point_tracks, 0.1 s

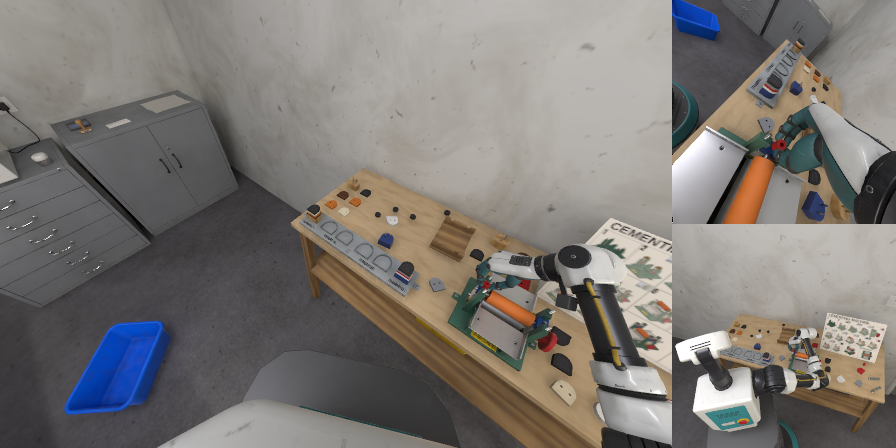R 429 169 635, -2 65 76, -76 -50 41, 9, tips 15 33 124, 23 59 125, 7 56 125, -10 43 56, -22 42 51. Base. Camera 727, 0 -66 -75
0: (512.4, 260.2, 0.544)
1: (491.7, 285.6, 0.629)
2: (481.0, 279.3, 0.641)
3: (0.015, 0.033, 0.124)
4: (0.023, 0.059, 0.125)
5: (0.007, 0.056, 0.125)
6: (-0.010, 0.043, 0.056)
7: (-0.022, 0.042, 0.051)
base: (0.000, 0.000, 0.000)

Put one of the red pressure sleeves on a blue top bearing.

0: (513.4, 261.5, 0.543)
1: (490.5, 285.2, 0.631)
2: (483.2, 280.8, 0.639)
3: (0.016, 0.046, 0.120)
4: (0.023, 0.052, 0.123)
5: (0.006, 0.050, 0.123)
7: (-0.021, 0.042, 0.051)
